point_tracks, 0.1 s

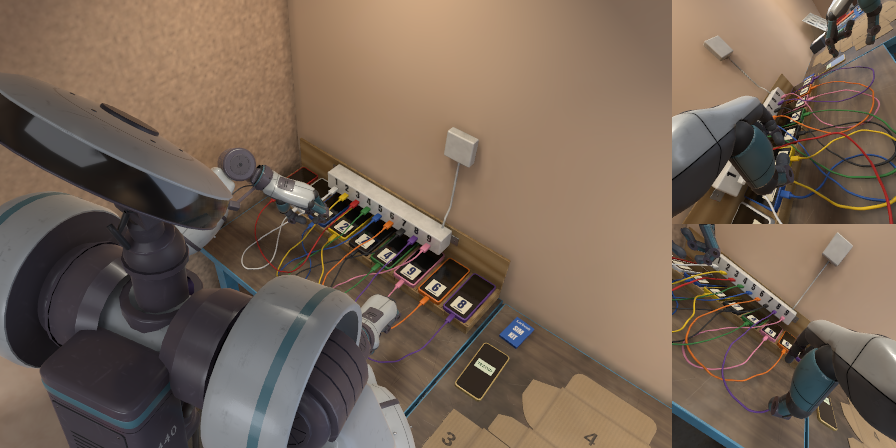R 101 240 1248, 21 50 84, 56 -77 32, 46, tips 22 13 153, 21 103 153, 9 54 93. L -65 -6 1461, 32 58 75, -94 6 35, 6, tips 24 -39 133, 26 -77 135, 9 -55 93. Base. Camera 1177, -1 -69 -72
0: (371.7, 310.3, 1.147)
1: (372.0, 342.3, 1.237)
2: (387.6, 318.1, 1.258)
3: (0.022, 0.013, 0.153)
4: (0.021, 0.103, 0.153)
5: (0.009, 0.054, 0.093)
10: (293.0, 192.4, 1.371)
11: (305.5, 220.9, 1.466)
12: (314.6, 220.3, 1.457)
13: (0.024, -0.039, 0.133)
14: (0.026, -0.077, 0.135)
15: (0.009, -0.055, 0.093)
base: (0.000, 0.000, 0.000)

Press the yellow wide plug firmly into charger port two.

0: (371.8, 310.2, 1.147)
1: (372.1, 342.4, 1.237)
2: (387.7, 318.1, 1.259)
3: (0.022, 0.013, 0.152)
5: (0.009, 0.054, 0.092)
10: (282.3, 199.2, 1.362)
11: (296.7, 227.3, 1.456)
12: (305.9, 225.4, 1.449)
13: (0.023, -0.039, 0.133)
